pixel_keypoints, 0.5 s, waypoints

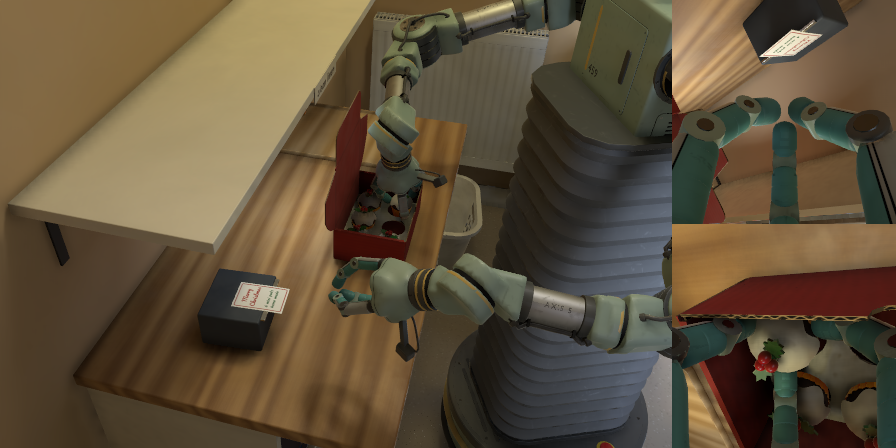R 141 -49 1378, 15 51 85, -80 57 -21, 43, tips 0 -30 146, 25 15 146, -25 16 147. L 9 107 1004, -73 9 67, -54 53 -65, 8, tips 0 12 147, 10 -6 147, -10 -5 147. Base. Camera 886, 1 -77 -64

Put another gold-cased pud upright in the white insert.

R560416500576451501551478500t500496500i503502500m497502500 L565597500499608498510590501t500500500i500499500m500500500 B500500500
